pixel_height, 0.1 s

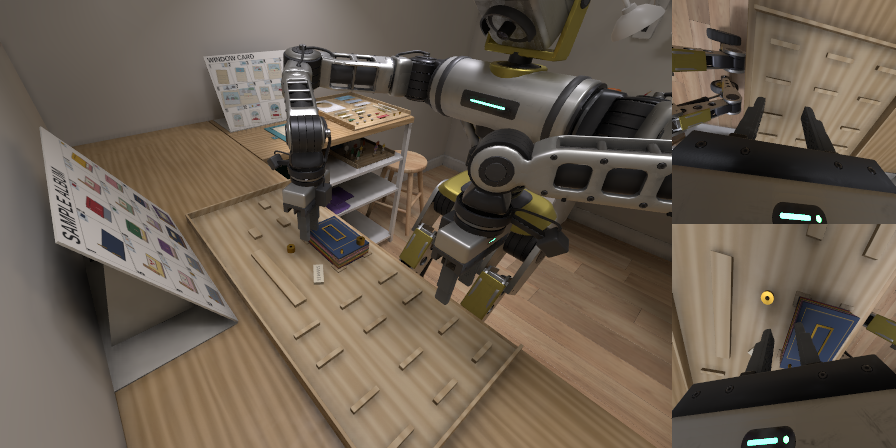R -48 402 522, 0 100 0, 40 0 92, 30. L 192 357 328, 0 100 0, -79 0 -62, 50. Base. Camera 472, 1 59 80, 100 -2 0

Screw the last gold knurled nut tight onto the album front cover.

R303229069500455501500 L454285116 B500500500
